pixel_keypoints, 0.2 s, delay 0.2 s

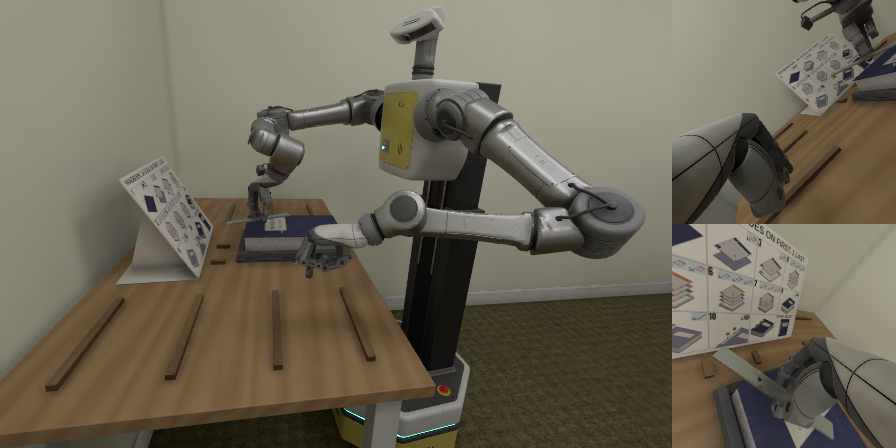R -230 -23 1009, -6 95 31, -73 -25 64, 18, tips 16 33 134, 26 66 135, 7 67 136, -11 47 60. L -52 103 695, -43 85 30, 90 42 8, 0, tips 22 -47 87, 19 -52 134, 6 -47 80, -11 -43 72. Base. Camera 1180, 6 -95 -31

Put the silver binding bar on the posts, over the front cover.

R441430509442490512439486507t501511497i499496499m500493497r500500500 L498499500t500500500i500500500m500501501r500500500 B500500500
